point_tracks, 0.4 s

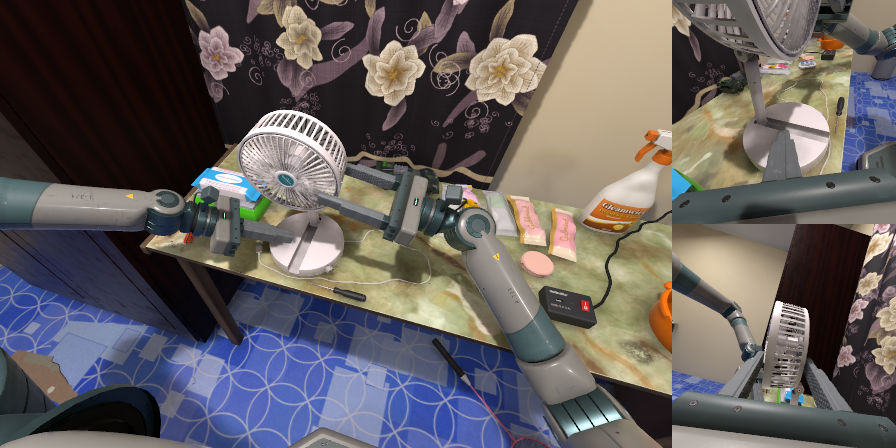R -7 -77 568, -94 -34 6, 31 -79 53, 72. L -113 30 727, 84 20 51, 22 73 -65, 0. Base. Head 17 48. Camera 610, 0 -67 -75
0: (393.7, 202.9, 0.561)
1: (322.6, 199.9, 0.544)
2: (338.8, 163.6, 0.593)
10: (235.0, 225.6, 0.666)
11: (287.0, 239.0, 0.721)
12: (285.9, 232.5, 0.734)
base: (0.000, 0.000, 0.000)
head: (0.303, 0.840)

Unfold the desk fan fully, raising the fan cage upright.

0: (396.7, 187.4, 0.579)
1: (328.6, 181.5, 0.565)
2: (343.4, 151.4, 0.611)
10: (235.9, 228.3, 0.673)
11: (287.0, 242.4, 0.728)
12: (285.9, 235.6, 0.741)
